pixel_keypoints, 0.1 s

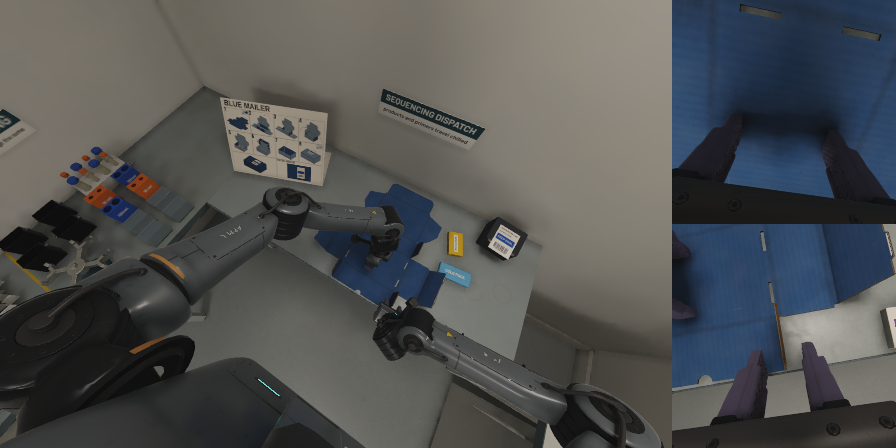R 186 276 746, 25 -3 97, 85 49 -21, 36. L 146 130 865, 0 39 92, 53 -78 33, 80. Base. Camera 1667, 0 -39 -92

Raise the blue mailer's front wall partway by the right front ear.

R552645518550619510556624520 L541538513541535511529567511 B500500500
